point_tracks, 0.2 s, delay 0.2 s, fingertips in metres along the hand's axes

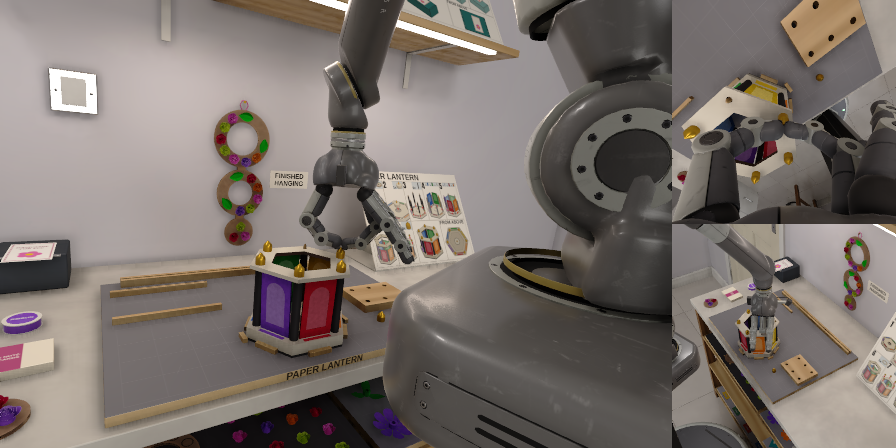R 10 44 694, -6 98 21, 99 9 -14, 0, tips 0 -12 155, 30 115 165, 0 9 157, -30 116 164. Base. Camera 351, 10 -97 -21
0: (344.5, 180.5, 0.669)
1: (334.9, 246.9, 0.696)
2: (345.9, 247.9, 0.693)
3 thumb: (0.000, -0.012, 0.155)
4 index: (0.030, 0.115, 0.165)
5 middle: (0.000, 0.009, 0.157)
6 ring: (-0.030, 0.116, 0.164)
base: (0.000, 0.000, 0.000)

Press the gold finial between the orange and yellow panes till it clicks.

0: (343.6, 180.6, 0.670)
1: (334.2, 246.9, 0.696)
2: (345.3, 247.9, 0.694)
3 thumb: (0.000, -0.009, 0.156)
4 index: (0.030, 0.116, 0.165)
5 middle: (0.000, 0.003, 0.158)
6 ring: (-0.030, 0.115, 0.164)
